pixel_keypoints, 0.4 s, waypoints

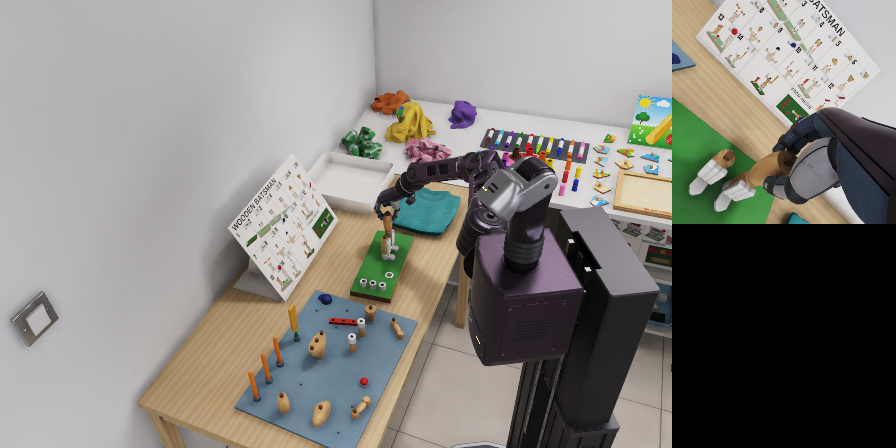R 163 -23 1859, 7 76 64, -94 -17 30, 22, tips 12 21 104, 20 56 105, 5 55 105, -8 36 47, -18 35 43. Base. Camera 1335, -8 -77 -63

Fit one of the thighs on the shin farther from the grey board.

R550444503555492503546489501t501502500i500500500m500500499r500500500l501499501 B499500500
